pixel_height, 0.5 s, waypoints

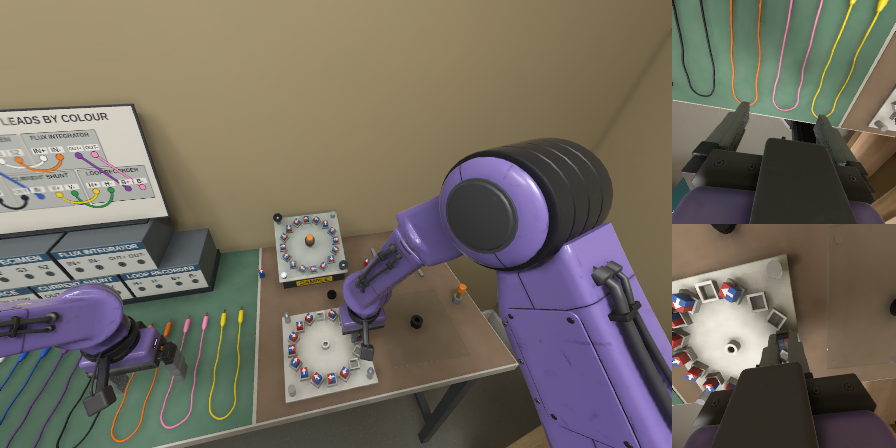R 55 617 341, -3 99 12, 98 0 19, 15. L -347 531 209, 0 100 0, 98 0 20, 94. Base. Camera 653, 0 62 79, 100 0 0

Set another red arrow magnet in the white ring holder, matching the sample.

R357334035500500500515 L151376122 B500500500
